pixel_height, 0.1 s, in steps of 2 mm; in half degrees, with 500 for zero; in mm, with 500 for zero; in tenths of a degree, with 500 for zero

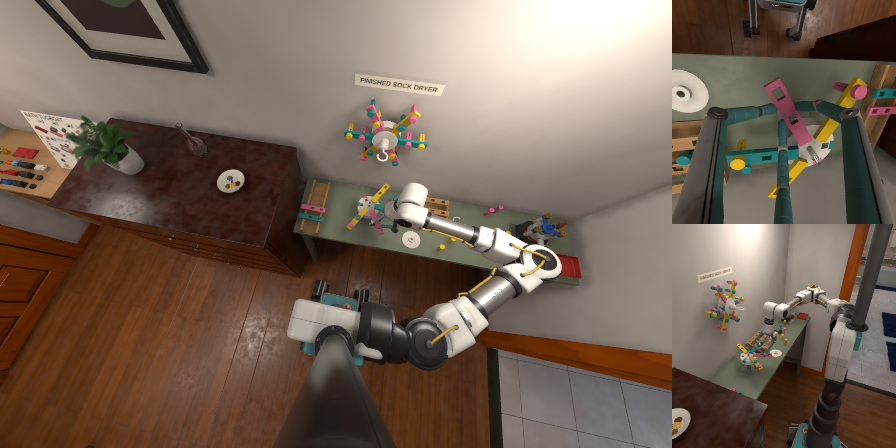R 188 937 366, -21 97 7, -75 -21 63, 25, tips 0 -17 198, 20 13 200, -14 6 198. Base. Camera 1855, 0 93 36, 100 0 0

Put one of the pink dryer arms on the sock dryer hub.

R378222459500500500485t500503499i491494497m504501499 B500500500
